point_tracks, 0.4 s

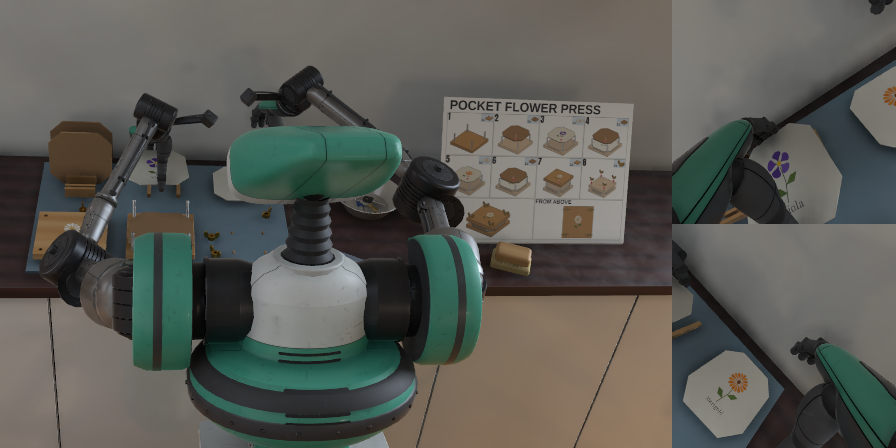R -141 -166 1972, -12 80 59, -39 -58 71, 96, tips 15 -28 114, 21 121 115, 4 122 115, -13 123 112, -29 119 90. L -362 -114 1926, -12 79 60, 22 61 -76, 96, tips 16 21 118, 21 -115 119, 4 -114 121, -12 -114 118, -28 -106 101. Base. Camera 1184, 12 -79 -60
0: (272.0, 92.9, 1.901)
1: (276.9, 158.4, 1.931)
2: (257.9, 129.3, 2.013)
3: (0.015, -0.028, 0.114)
4: (0.021, 0.121, 0.115)
5: (0.004, 0.122, 0.115)
6: (-0.013, 0.123, 0.112)
7: (-0.029, 0.119, 0.090)
10: (158.0, 116.6, 1.854)
11: (159.8, 183.7, 1.882)
12: (155.1, 151.4, 1.970)
13: (0.016, 0.021, 0.118)
14: (0.021, -0.115, 0.119)
15: (0.004, -0.114, 0.121)
16: (-0.012, -0.114, 0.118)
17: (-0.028, -0.106, 0.101)
base: (0.000, 0.000, 0.000)

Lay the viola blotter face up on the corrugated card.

0: (271.9, 92.9, 1.901)
1: (276.9, 158.4, 1.930)
2: (257.9, 129.3, 2.013)
3: (0.015, -0.029, 0.114)
4: (0.021, 0.121, 0.114)
6: (-0.013, 0.123, 0.111)
10: (148.2, 137.1, 1.775)
11: (148.1, 206.8, 1.802)
12: (146.6, 172.2, 1.892)
13: (0.014, 0.014, 0.120)
14: (0.021, -0.107, 0.122)
15: (0.004, -0.113, 0.121)
16: (-0.012, -0.110, 0.120)
